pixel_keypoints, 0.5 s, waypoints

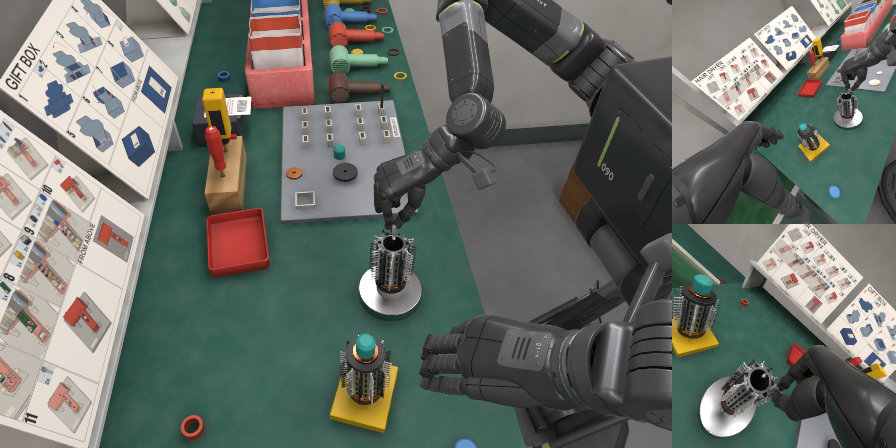R 96 -4 907, -10 69 72, -98 7 -20, 0, tips 17 36 124, 18 51 126, 7 45 62, -10 43 56, -22 42 51. L 162 153 538, 11 54 84, 89 31 -32, 96, tips 15 12 123, 21 -106 124, 4 -106 125, -13 -107 122, -28 -104 102. Base. Camera 840, -3 -67 -74

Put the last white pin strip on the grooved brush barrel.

R567417500562495501545497499t498493500i498513499m500499509r500497508l501497507 L675656500 B500500500
